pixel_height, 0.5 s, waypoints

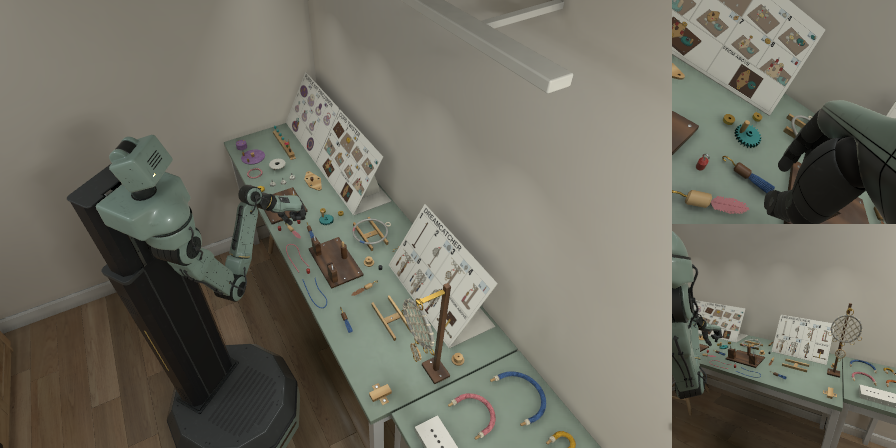R -263 1400 1467, 12 99 8, 93 -14 34, 15, tips 20 32 149, 20 80 150, 8 52 90, -14 49 80. Base. Camera 1519, -5 70 71, 100 7 0

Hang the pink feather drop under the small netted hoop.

R289221055490487512499t500500500i500500500m500500500r500500500 B500500500
